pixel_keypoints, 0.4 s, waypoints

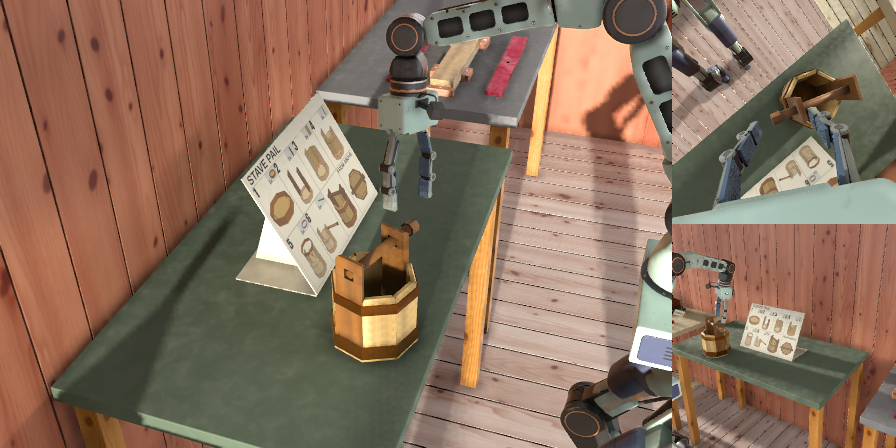R 129 -55 1444, 3 93 36, -71 27 -65, 83. Base. Camera 1856, -3 -82 -57

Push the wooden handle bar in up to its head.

R569382481580456497548489496 B500500500
